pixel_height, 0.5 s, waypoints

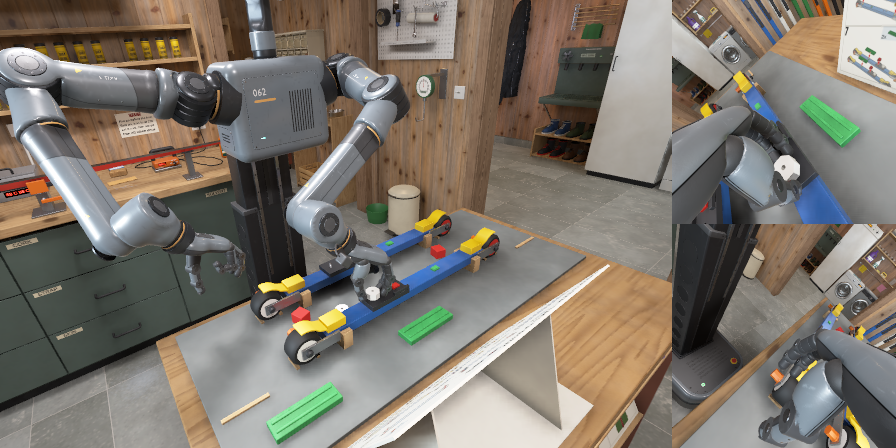R -286 439 642, 2 100 0, 67 -1 74, 66, tips 17 5 124, 27 88 125, 6 88 125, -13 41 66. L 49 487 630, 0 100 0, -89 0 -46, 30, tips 16 -23 124, 26 -70 125, 6 -69 125, -13 -41 66. Base. Camera 576, -3 45 89, 100 6 0

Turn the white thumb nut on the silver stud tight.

R217277137500500500501t500501500i500500500m500500500r500500500 L372290089500545500478t503470491i499518496m500518494r500500497 B500500500
